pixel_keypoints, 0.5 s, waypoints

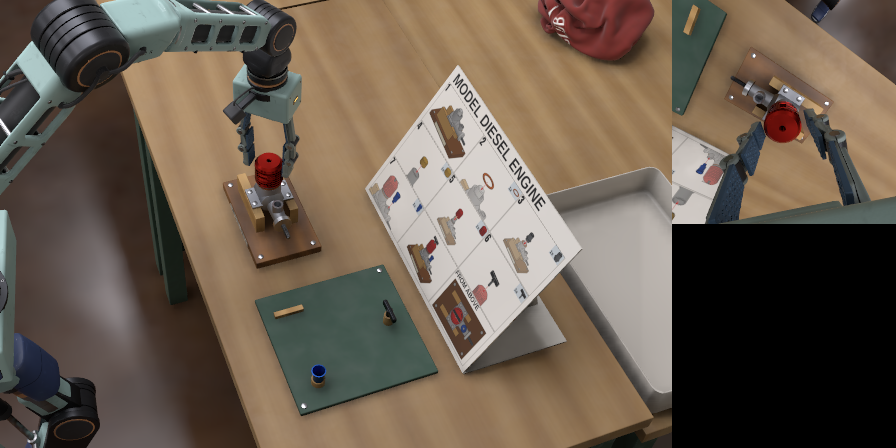R -115 -111 1702, -4 64 77, -93 -31 20, 58. Base. Camera 1382, 5 -64 -76

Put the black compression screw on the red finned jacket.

R460343467484418477434425461
